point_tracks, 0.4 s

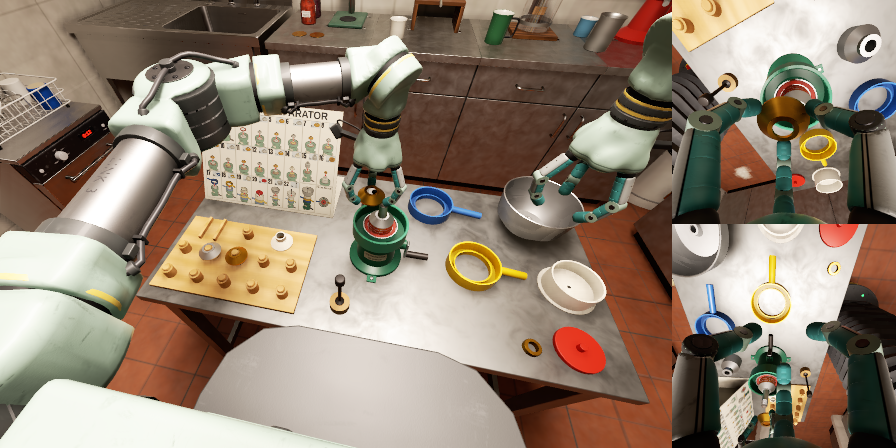R 383 -41 476, 0 64 77, -61 61 -50, 54, tips 0 -35 147, 30 17 147, -30 17 146. L 75 -65 590, 0 64 77, 8 -76 64, 53, tips 0 34 146, 30 -18 147, -30 -17 147. Base. Head 11 50. Camera 1411, 0 -64 -77
0: (616.4, 137.1, 0.383)
1: (565.9, 187.1, 0.495)
2: (557.1, 211.9, 0.457)
3: (0.000, -0.035, 0.147)
4: (0.030, 0.017, 0.147)
5: (-0.030, 0.017, 0.146)
10: (377.6, 142.9, 0.498)
11: (370.8, 180.5, 0.613)
12: (370.8, 204.7, 0.567)
13: (0.000, 0.034, 0.146)
14: (0.030, -0.018, 0.147)
15: (-0.030, -0.017, 0.147)
base: (0.000, 0.000, 0.000)
head: (0.187, 0.874)

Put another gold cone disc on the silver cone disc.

0: (616.2, 137.1, 0.383)
1: (565.9, 187.0, 0.495)
2: (557.0, 212.0, 0.457)
10: (394.9, 145.5, 0.507)
11: (385.4, 184.2, 0.617)
12: (386.2, 203.3, 0.581)
13: (0.000, 0.028, 0.145)
14: (0.022, -0.013, 0.145)
15: (-0.023, -0.013, 0.145)
